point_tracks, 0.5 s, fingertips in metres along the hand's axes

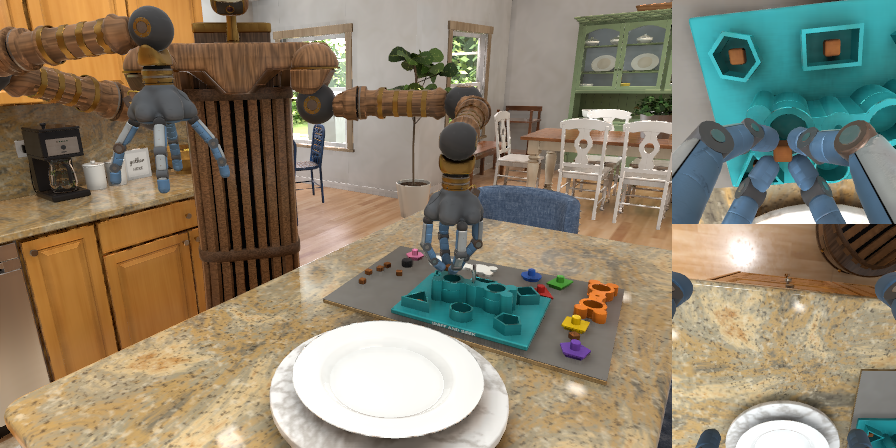R -348 -107 983, 3 95 31, 98 -8 18, 195, tips 0 -110 179, 109 0 179, 0 109 179, -109 0 179. L 265 92 1082, 1 95 31, 100 -4 9, 19, tips 0 18 179, 20 0 179, 0 -20 179, -19 0 179. Base. Camera 543, -3 -95 -31
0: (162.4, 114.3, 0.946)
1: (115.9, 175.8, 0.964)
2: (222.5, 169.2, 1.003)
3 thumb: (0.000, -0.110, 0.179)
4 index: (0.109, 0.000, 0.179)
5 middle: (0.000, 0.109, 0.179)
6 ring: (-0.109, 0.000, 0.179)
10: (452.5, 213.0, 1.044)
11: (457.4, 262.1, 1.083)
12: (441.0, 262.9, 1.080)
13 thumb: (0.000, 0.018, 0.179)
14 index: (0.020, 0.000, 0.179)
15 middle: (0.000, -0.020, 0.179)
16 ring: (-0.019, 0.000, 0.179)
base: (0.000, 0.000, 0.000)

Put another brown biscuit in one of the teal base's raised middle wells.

0: (162.2, 114.6, 0.947)
1: (115.7, 176.1, 0.964)
2: (222.3, 169.5, 1.003)
10: (454.9, 220.7, 1.050)
11: (457.1, 269.4, 1.088)
12: (447.1, 270.0, 1.086)
13 thumb: (0.000, 0.009, 0.174)
14 index: (0.007, 0.000, 0.172)
15 middle: (0.000, -0.008, 0.172)
16 ring: (-0.007, 0.000, 0.173)
